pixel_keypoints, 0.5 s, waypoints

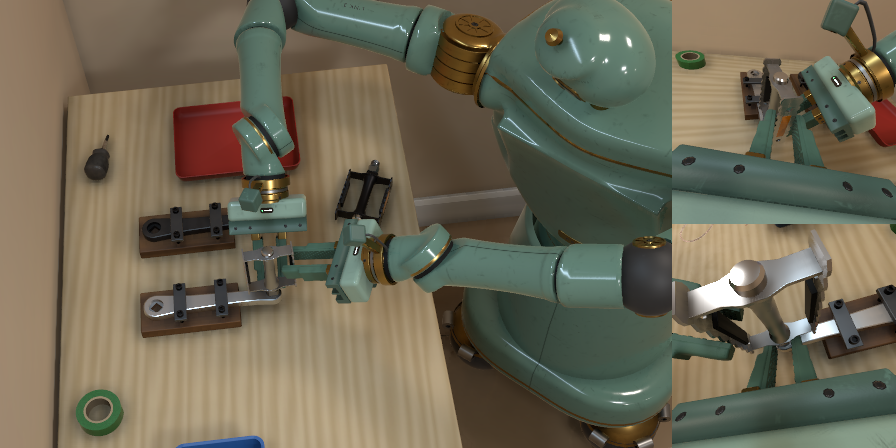R -93 81 1631, 5 98 18, -100 5 -2, 18. L -58 54 1578, -89 4 46, 25 -79 56, 22. Camera 2216, -2 -58 -81

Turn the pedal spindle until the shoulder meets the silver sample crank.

R468476494448594496431580502 L524599481462560491449590494
